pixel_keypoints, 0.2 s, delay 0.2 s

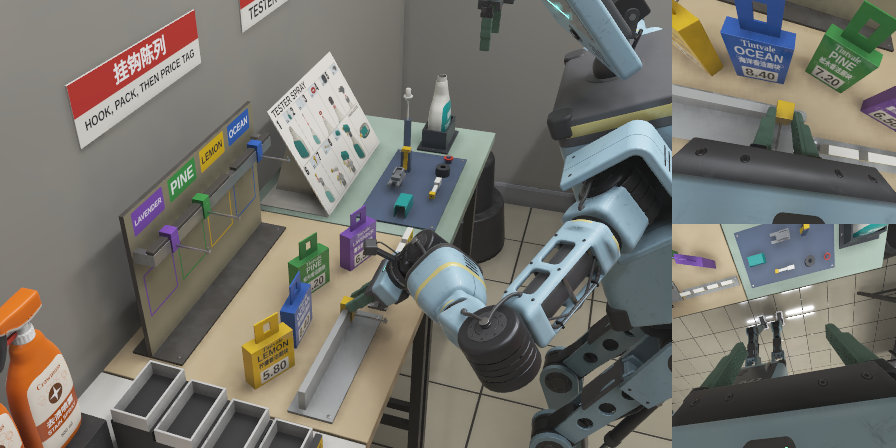R 337 -412 1621, 2 84 55, 34 -52 78, 110. L 39 152 1461, -65 47 60, 35 -52 78, 23. Base. Camera 997, -2 -84 -55

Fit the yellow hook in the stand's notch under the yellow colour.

L560555489520590484516600496 B500500500
